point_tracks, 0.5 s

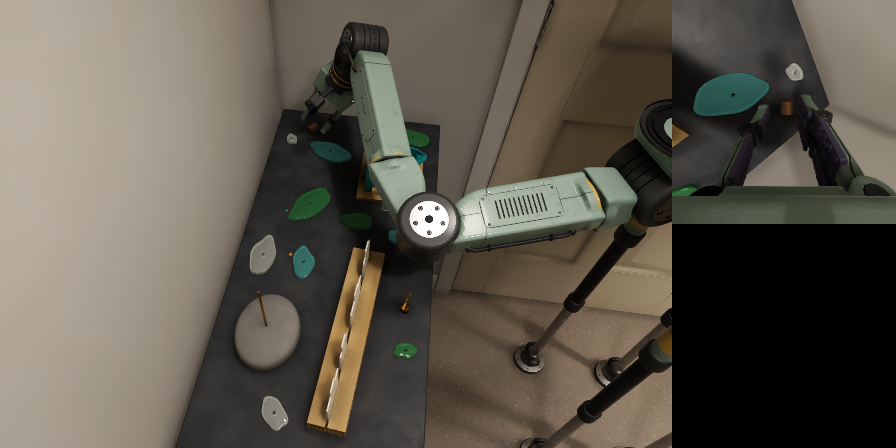R -37 -231 1151, -36 37 86, -69 -72 3, 36. Camera 840, 0 -60 -80
0: (337.9, 84.7, 1.048)
1: (326.9, 126.7, 1.150)
2: (309.4, 108.3, 1.152)

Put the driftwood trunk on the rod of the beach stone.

0: (311.2, 76.0, 1.074)
1: (319.0, 125.4, 1.162)
2: (300.3, 113.0, 1.181)
